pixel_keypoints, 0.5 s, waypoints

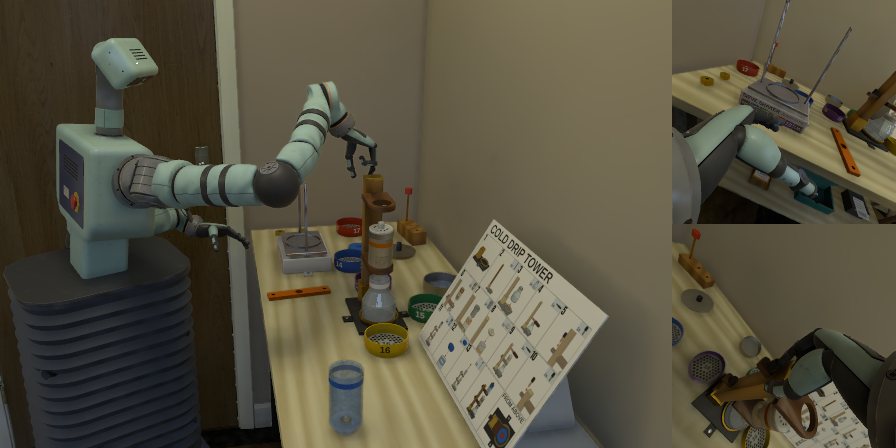R 63 -122 1560, 1 96 28, 96 -9 26, 17, tips 13 19 105, 13 60 106, 5 36 62. L -292 62 1828, 58 61 -53, -74 13 -66, 81, tips 13 10 103, 18 -89 104, 3 -90 105. Base. Camera 1570, 0 -94 -35

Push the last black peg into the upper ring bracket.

R525355503518431503532429503t500500500i499500499m500500500 L375493500 B500500500
